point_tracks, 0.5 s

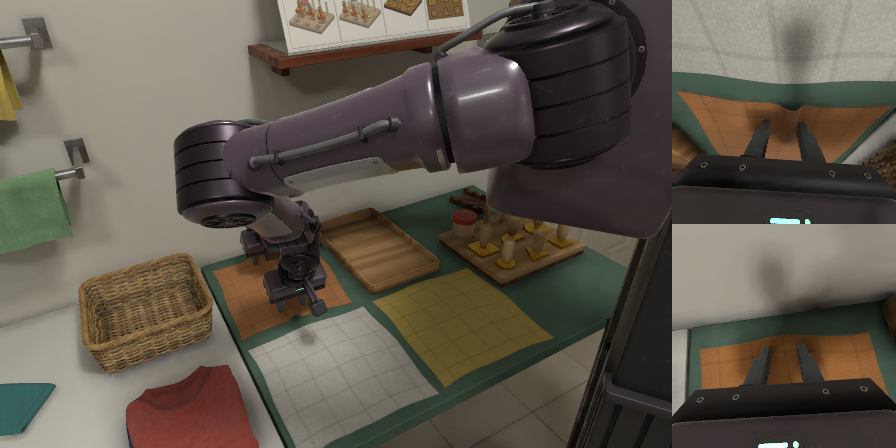R -170 78 1127, -20 48 86, 91 -24 34, 35. L -92 162 978, -15 57 81, -91 24 -34, 36. Base. Camera 648, -4 -86 -51
0: (267.4, 232.6, 1.024)
1: (252.3, 258.9, 1.117)
2: (274.8, 252.8, 1.136)
10: (294.9, 273.5, 0.881)
11: (277.2, 305.8, 0.968)
12: (302.9, 297.8, 0.987)
base: (0.000, 0.000, 0.000)

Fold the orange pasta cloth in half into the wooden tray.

0: (267.2, 233.7, 1.026)
1: (254.1, 259.4, 1.121)
2: (273.4, 254.1, 1.137)
10: (294.6, 275.5, 0.882)
11: (278.4, 307.2, 0.970)
12: (301.4, 300.0, 0.987)
